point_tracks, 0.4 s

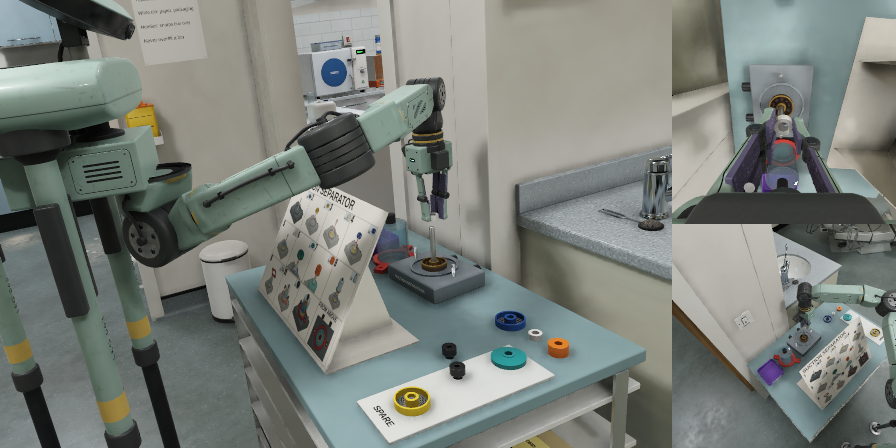R 207 -28 1178, 11 94 32, -88 24 -41, 21. Base. Camera 547, -12 -94 -32
0: (428.0, 155.4, 1.140)
1: (439.0, 207.9, 1.186)
2: (423.6, 212.3, 1.170)
base: (0.000, 0.000, 0.000)

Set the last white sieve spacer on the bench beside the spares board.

0: (441.0, 177.0, 1.068)
1: (450.5, 232.5, 1.113)
2: (437.5, 236.6, 1.099)
